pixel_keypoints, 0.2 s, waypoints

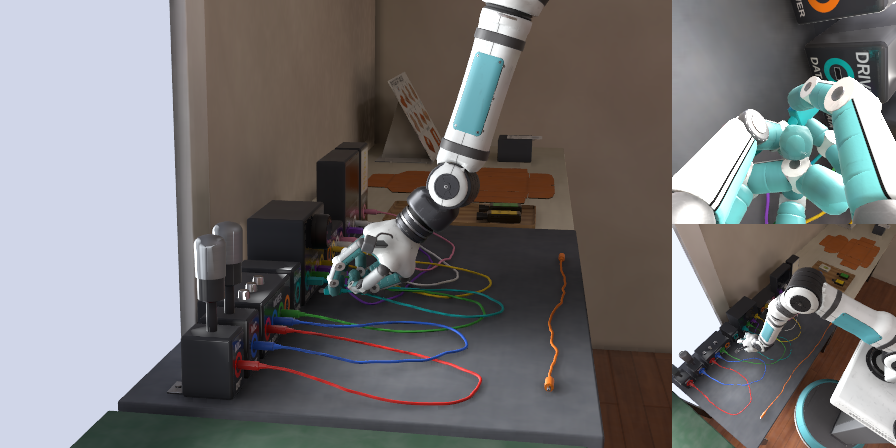R 17 113 1705, -66 69 32, 1 -41 91, 23, tips 0 15 122, 20 -8 146, 11 20 146, 16 -11 101, 23 8 79. Base. Camera 519, 0 -98 -21

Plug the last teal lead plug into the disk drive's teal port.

R551497499501583496500563499t500513478i491516493m502482493r496495492l498499515 B500500500
